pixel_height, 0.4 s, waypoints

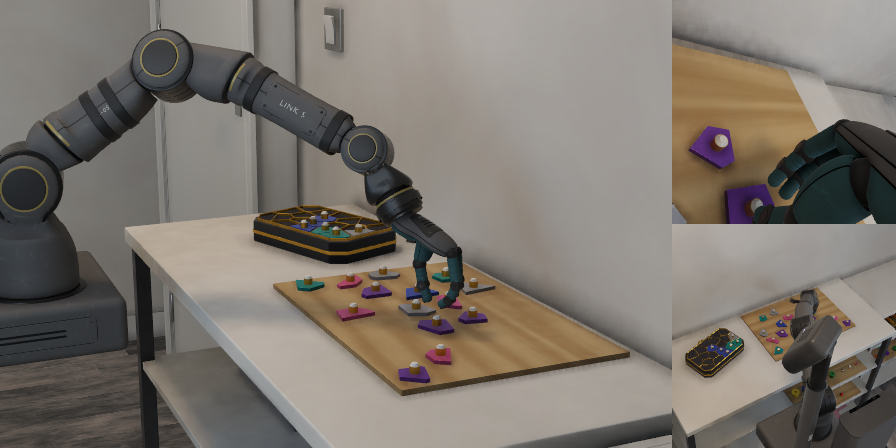R 132 461 1434, 0 100 0, 79 0 -61, 17, tips 13 25 105, 17 54 105, 3 54 105. Base. Camera 513, 0 24 97, 100 1 0

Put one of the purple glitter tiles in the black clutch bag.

R436315025500500500501t500500500i500500500m500500500 B500500500
